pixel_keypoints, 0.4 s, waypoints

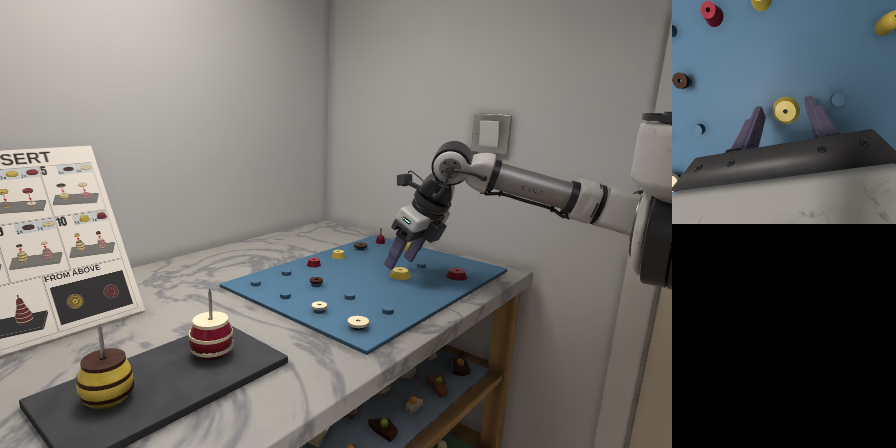R 130 69 957, -34 79 51, 68 -17 71, 56. Base. Camera 352, 2 -97 -25

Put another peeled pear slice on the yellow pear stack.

R587497508
